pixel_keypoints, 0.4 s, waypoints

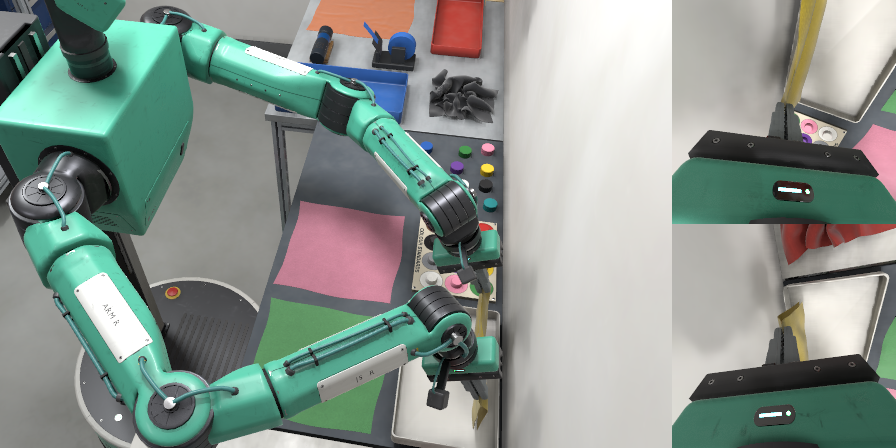R 231 268 1010, 42 66 63, -89 16 43, 2. L 267 112 1144, 41 66 63, -89 15 43, 2. Base. Camera 1092, 0 -66 -75

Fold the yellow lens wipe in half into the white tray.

R619691498647749499637750497 L626530498641592497649591499 B500500500
